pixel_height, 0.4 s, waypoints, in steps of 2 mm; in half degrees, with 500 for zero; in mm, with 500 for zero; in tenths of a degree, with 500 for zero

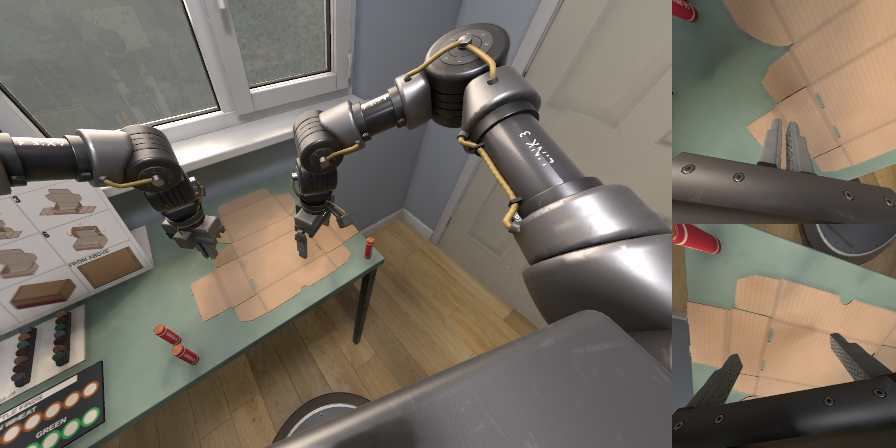R -55 498 405, -8 100 5, -44 1 -90, 110. L -317 503 355, -2 100 -1, 99 2 -16, 8. Base. Camera 1386, 0 74 67, 100 0 0

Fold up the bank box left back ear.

R291242425500480503500 L203258427500424502492 B500500500
